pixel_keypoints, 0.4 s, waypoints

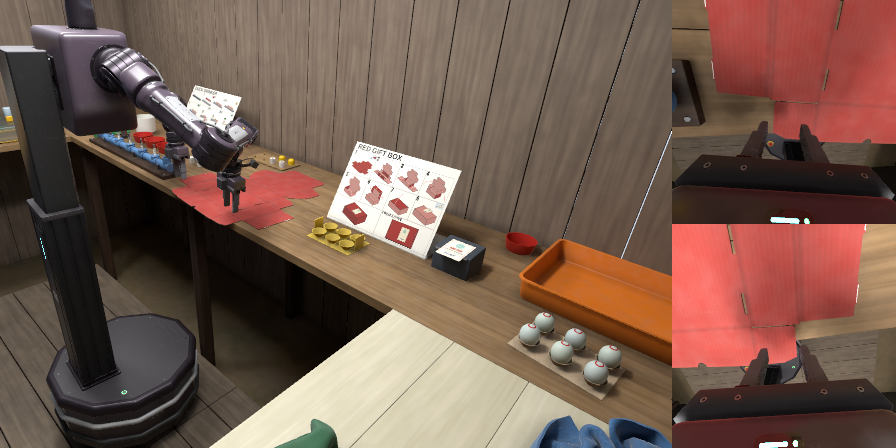R -366 -63 1533, -12 86 49, 68 43 -59, 45. L -628 -198 1773, 0 92 38, 69 28 -67, 45. Base. Camera 698, 6 -90 -44

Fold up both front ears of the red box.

R398444516393483515403494516 L344399514 B500501500
